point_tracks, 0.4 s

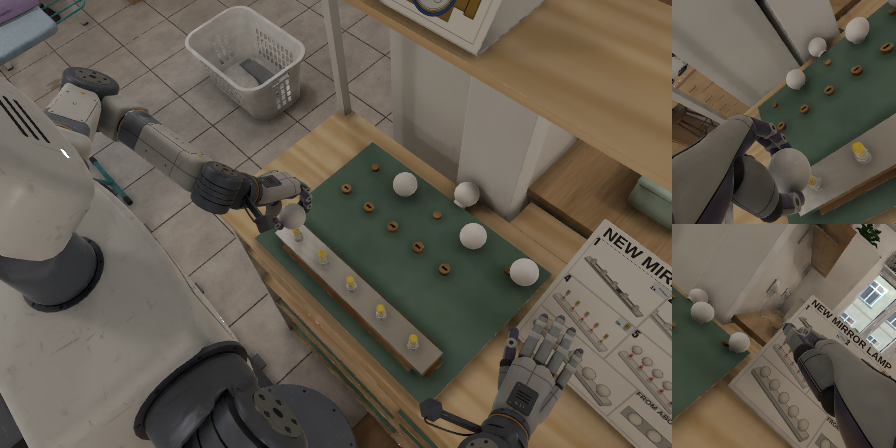R 306 244 854, 37 11 92, 45 -89 -8, 30, tips 55 104 75, 27 143 97, 4 153 102, -17 145 97, -40 123 85. L -91 -19 1069, 12 51 85, -73 62 -27, 47, tips 15 -16 124, 24 -78 126, 6 -77 125, -10 -42 56, -22 -42 51. Base. Camera 1022, -12 -51 -85
0: (517.3, 384.5, 0.744)
1: (513.7, 384.7, 0.856)
2: (528.3, 358.6, 0.853)
3: (0.055, 0.104, 0.075)
4: (0.027, 0.143, 0.097)
5: (0.004, 0.153, 0.102)
6: (-0.017, 0.145, 0.097)
7: (-0.040, 0.123, 0.085)
10: (277.8, 180.1, 0.967)
11: (278.2, 224.1, 1.060)
12: (302.7, 204.0, 1.078)
13: (0.015, -0.016, 0.124)
14: (0.024, -0.078, 0.126)
15: (0.006, -0.077, 0.125)
16: (-0.010, -0.042, 0.056)
17: (-0.022, -0.042, 0.051)
base: (0.000, 0.000, 0.000)

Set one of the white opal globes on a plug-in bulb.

0: (517.2, 384.3, 0.744)
1: (513.7, 384.6, 0.857)
2: (528.3, 358.5, 0.853)
4: (0.027, 0.143, 0.098)
6: (-0.017, 0.145, 0.098)
10: (280.9, 190.4, 0.990)
11: (283.3, 230.4, 1.085)
12: (301.9, 215.1, 1.099)
13: (0.016, -0.032, 0.122)
14: (0.023, -0.069, 0.125)
15: (0.006, -0.069, 0.124)
16: (-0.011, -0.042, 0.057)
